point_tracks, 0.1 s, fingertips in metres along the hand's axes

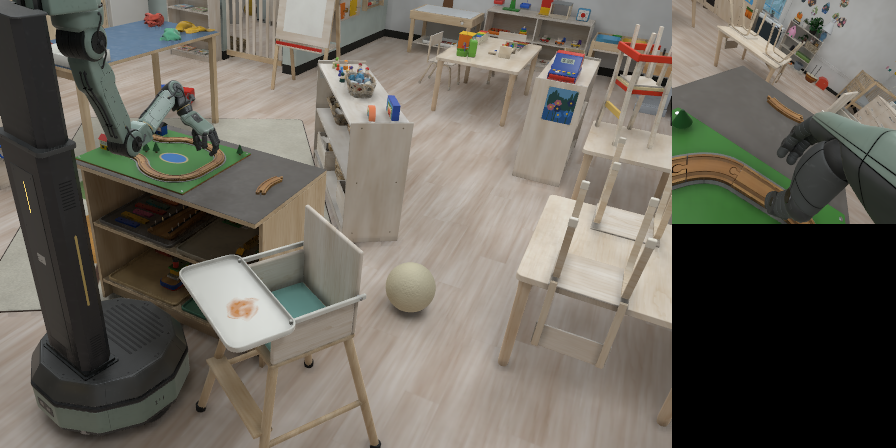R -538 -310 2393, -4 82 57, 89 29 -36, 53, tips 20 20 149, 31 92 150, 9 92 150, -13 48 79. Base. Camera 1095, 7 -86 -51
0: (202.1, 121.2, 2.325)
1: (197.6, 145.9, 2.406)
2: (211.8, 150.2, 2.380)
3 thumb: (0.020, 0.020, 0.149)
4 index: (0.031, 0.092, 0.150)
5 middle: (0.009, 0.092, 0.150)
6 ring: (-0.013, 0.048, 0.079)
base: (0.000, 0.000, 0.000)

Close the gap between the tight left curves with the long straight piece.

0: (201.8, 116.3, 2.315)
1: (197.2, 141.3, 2.396)
2: (211.6, 145.6, 2.370)
3 thumb: (0.019, 0.020, 0.149)
6 ring: (-0.013, 0.049, 0.079)
